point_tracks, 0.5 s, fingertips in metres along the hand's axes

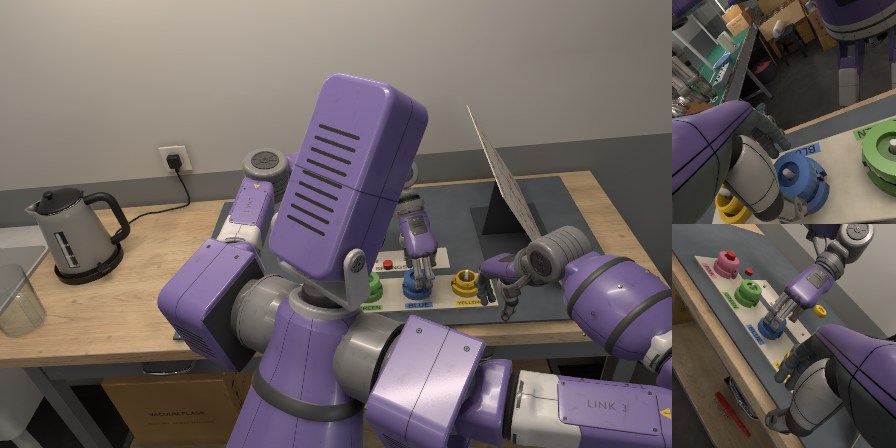R 297 151 942, 13 79 60, -41 -50 76, 32, tips 15 23 125, 23 70 126, 7 70 126, -10 40 66. L 178 109 1130, 13 80 59, -25 -55 80, 57, tips 16 -11 124, 24 -83 125, 5 -82 125, -10 -42 58. Base. Camera 855, -12 -79 -59
0: (499.9, 255.8, 0.870)
1: (504.9, 313.7, 0.922)
2: (486.7, 296.1, 0.962)
3 thumb: (0.015, 0.023, 0.125)
4 index: (0.023, 0.070, 0.126)
5 middle: (0.007, 0.070, 0.126)
6 ring: (-0.010, 0.040, 0.066)
10: (413.1, 229.6, 1.059)
11: (408.6, 261.7, 1.161)
12: (421.8, 283.4, 1.099)
13 thumb: (0.016, -0.011, 0.124)
14 index: (0.024, -0.083, 0.125)
15 middle: (0.005, -0.082, 0.125)
16 ring: (-0.010, -0.042, 0.058)
base: (0.000, 0.000, 0.000)

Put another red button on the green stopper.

0: (434.5, 233.7, 0.944)
1: (442.5, 288.5, 0.996)
2: (427.8, 273.0, 1.036)
4 index: (0.023, 0.071, 0.126)
6 ring: (-0.010, 0.041, 0.065)
10: (395.5, 194.7, 1.076)
11: (388.1, 230.1, 1.177)
12: (409.3, 247.9, 1.117)
13 thumb: (0.015, -0.008, 0.124)
14 index: (0.023, -0.085, 0.125)
15 middle: (0.006, -0.085, 0.125)
16 ring: (-0.010, -0.040, 0.066)
